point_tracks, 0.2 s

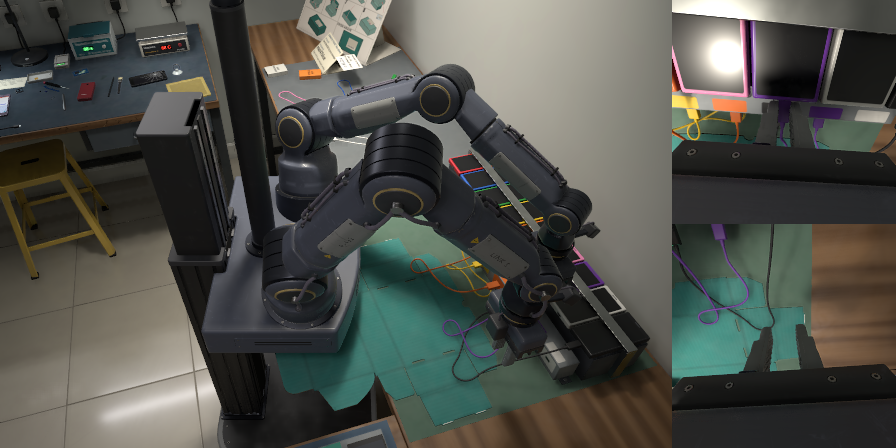R 305 232 968, 2 71 71, 29 67 -68, 26. L 422 135 1129, 0 70 71, 28 68 -67, 12. Base. Camera 998, -2 -70 -71
0: (517.4, 311.7, 0.883)
1: (496.4, 340.1, 0.984)
2: (509.1, 361.2, 0.953)
10: (550.3, 248.8, 1.043)
11: (538.2, 292.3, 1.118)
12: (530.2, 280.8, 1.140)
base: (0.000, 0.000, 0.000)

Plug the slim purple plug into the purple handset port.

0: (517.8, 311.7, 0.883)
1: (496.8, 340.2, 0.984)
2: (509.4, 361.3, 0.953)
10: (550.4, 248.1, 1.043)
11: (538.7, 289.2, 1.122)
12: (533.6, 282.1, 1.136)
